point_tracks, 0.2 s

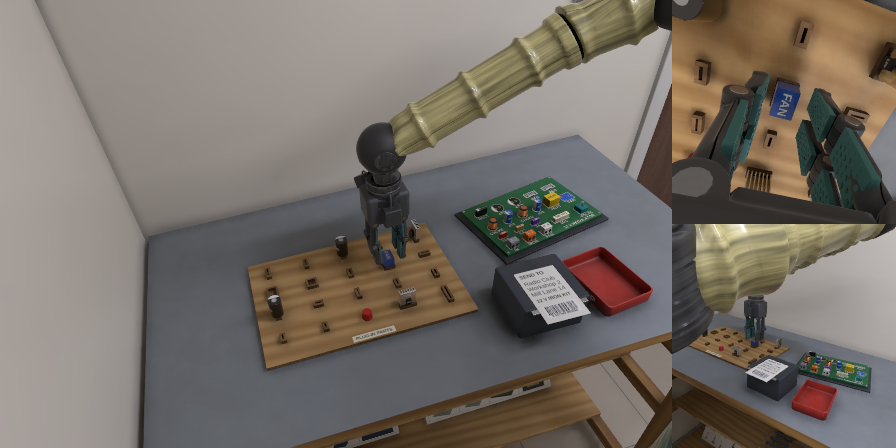R 101 45 1012, 10 75 66, 96 -24 13, 36. Base. Camera 766, -9 -75 -65
0: (383.5, 198.7, 0.933)
1: (372.4, 249.3, 1.008)
2: (399.2, 242.3, 1.016)
base: (0.000, 0.000, 0.000)

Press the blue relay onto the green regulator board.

0: (383.8, 198.6, 0.933)
1: (372.7, 249.2, 1.009)
2: (399.4, 242.2, 1.016)
